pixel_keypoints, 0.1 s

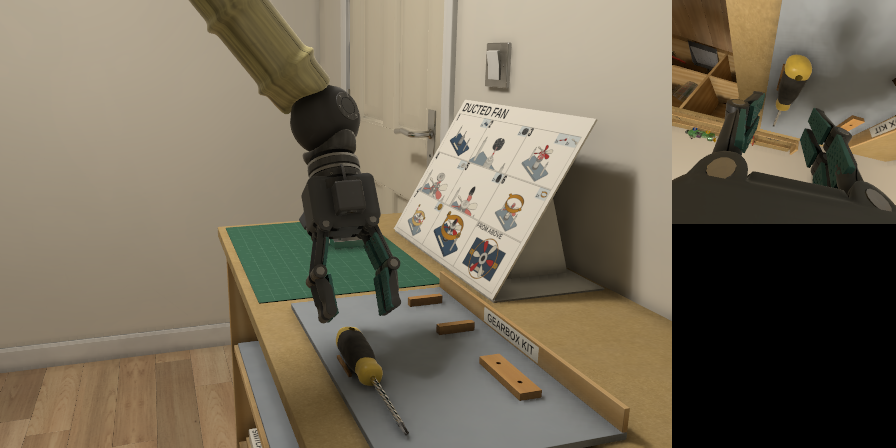R 24 88 745, 16 94 -30, 96 -9 26, 60. Base. Camera 360, -1 -97 -25

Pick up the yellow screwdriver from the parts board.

R502474497488627495551615494 B500500500
